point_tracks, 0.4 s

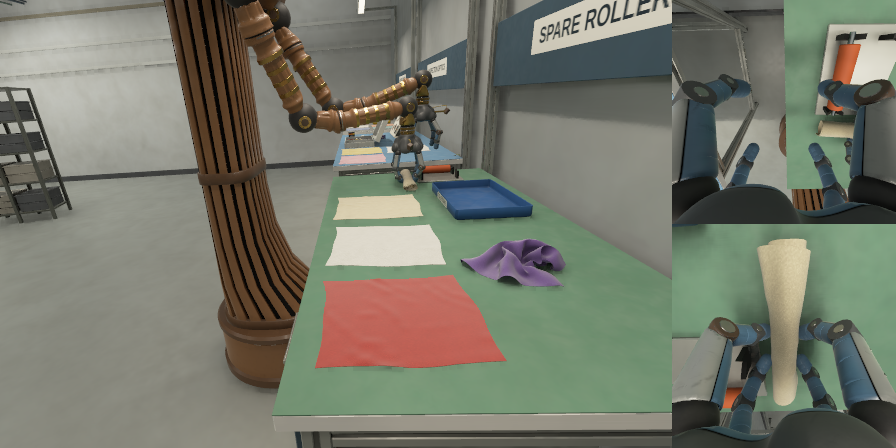R 303 -197 1464, 8 94 35, -63 -22 74, 53, tips 0 -37 179, 37 2 179, 2 36 178, -36 -2 179. L 404 -373 1624, 7 94 35, 65 22 -73, 130, tips 0 75 179, 74 0 179, 0 -74 179, -74 0 179. Base. Camera 1186, -7 -94 -34
0: (406.5, 147.7, 1.422)
1: (413.5, 177.4, 1.437)
2: (399.9, 175.3, 1.491)
3: (0.000, -0.037, 0.179)
4: (0.037, 0.002, 0.179)
5: (0.002, 0.036, 0.178)
6: (-0.036, -0.002, 0.179)
10: (421.4, 117.0, 1.582)
11: (434.8, 144.5, 1.569)
12: (408.2, 142.9, 1.678)
13: (0.000, 0.075, 0.179)
14: (0.074, 0.000, 0.179)
15: (0.000, -0.074, 0.179)
16: (-0.074, 0.000, 0.179)
base: (0.000, 0.000, 0.000)

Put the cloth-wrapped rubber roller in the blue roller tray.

0: (406.5, 147.7, 1.422)
1: (411.7, 177.1, 1.444)
2: (401.5, 175.5, 1.484)
3: (0.000, -0.020, 0.173)
4: (0.014, 0.000, 0.170)
5: (0.000, 0.015, 0.170)
6: (-0.014, 0.000, 0.170)
10: (421.4, 117.0, 1.582)
11: (434.8, 144.5, 1.569)
12: (408.2, 142.8, 1.678)
16: (-0.075, 0.000, 0.179)
